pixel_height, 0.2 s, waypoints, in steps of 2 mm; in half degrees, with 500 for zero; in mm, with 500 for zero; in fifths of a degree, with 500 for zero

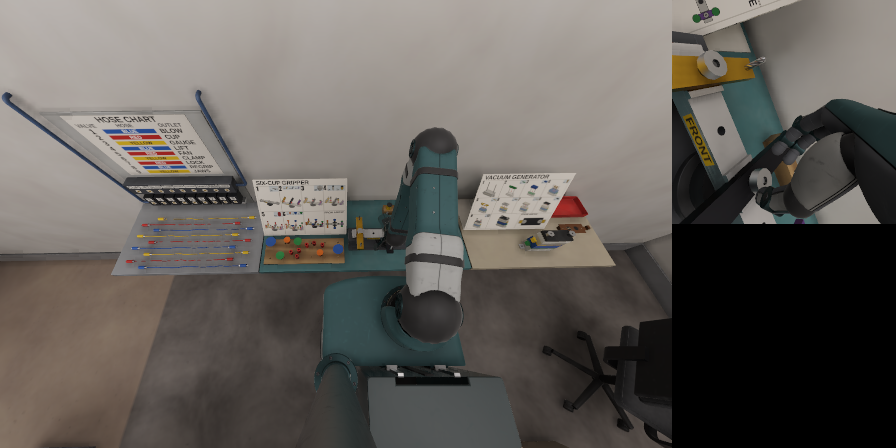R 236 918 466, 34 93 13, -30 -2 95, 37, tips 15 21 125, 24 73 125, 6 73 125. Head 0 62. Camera 1037, 0 88 47, 100 0 0

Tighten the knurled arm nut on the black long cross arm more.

R387230046499495494501t500500500i500501500m500501500
